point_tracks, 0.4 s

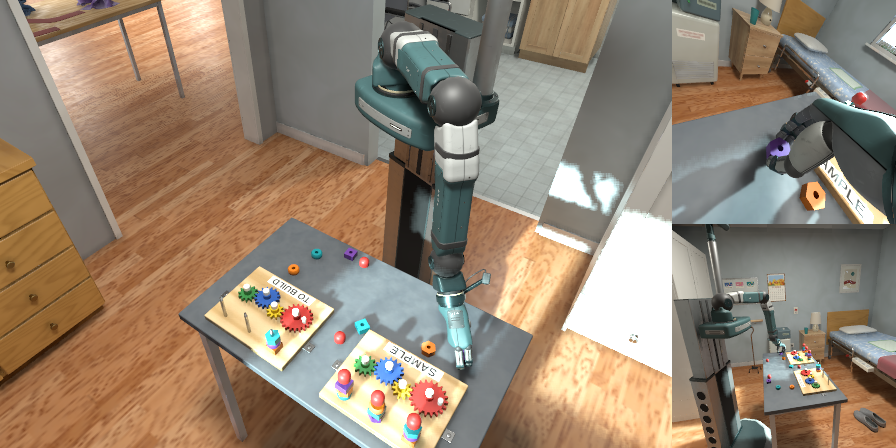R 305 309 1114, 26 73 63, -12 67 -73, 27, tips 15 25 124, 21 67 125, 4 67 125. Base. Camera 1020, -2 -74 -67
0: (459.3, 322.9, 1.038)
1: (463.0, 344.7, 1.131)
2: (464.7, 362.1, 1.096)
3: (0.015, 0.025, 0.124)
4: (0.021, 0.067, 0.125)
5: (0.004, 0.067, 0.125)
base: (0.000, 0.000, 0.000)

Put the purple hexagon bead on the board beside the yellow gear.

0: (422.0, 309.3, 1.035)
1: (430.1, 336.6, 1.119)
2: (428.4, 348.1, 1.096)
3: (0.016, 0.037, 0.121)
4: (0.020, 0.057, 0.123)
5: (0.004, 0.062, 0.124)
